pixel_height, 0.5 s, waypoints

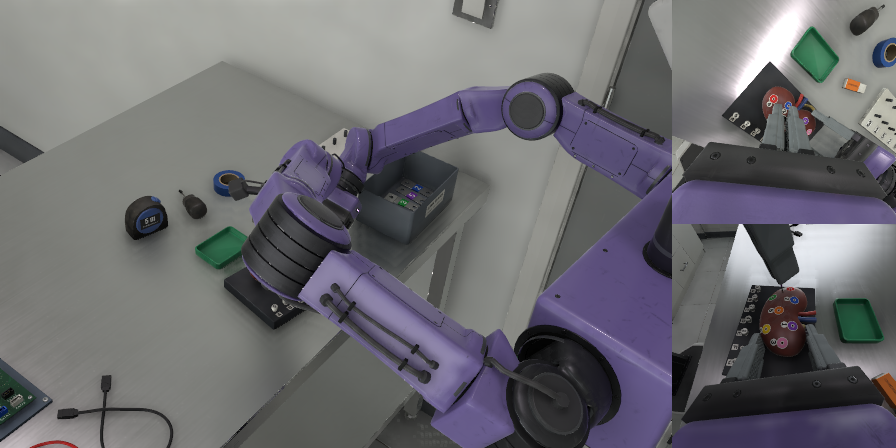R 9 931 1037, -50 57 -65, -83 -12 54, 59. L -37 880 978, -24 94 25, 21 -20 96, 8. Camera 981, 5 64 76, 100 -8 0

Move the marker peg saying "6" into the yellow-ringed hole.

R300247047501500500490 L304241099502467532492
